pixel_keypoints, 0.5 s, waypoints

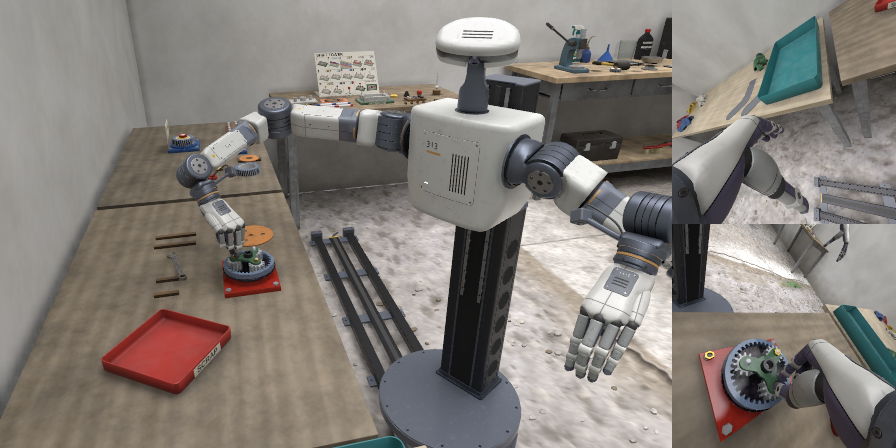R -261 68 1287, 0 90 44, 78 27 -56, 0, tips 17 40 124, 16 57 126, 6 44 74, -10 40 66, -21 39 60. L 396 192 784, 1 90 43, 72 -30 62, 96, tips 15 12 123, 21 -106 124, 4 -106 125, -13 -107 122, -28 -104 102. Base. Camera 705, -1 -90 -44

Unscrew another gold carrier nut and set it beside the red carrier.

R393477503393542493403539511t496493501i500499499m500500500r500500500l500500500 L768585500765658500735709500 B500500500
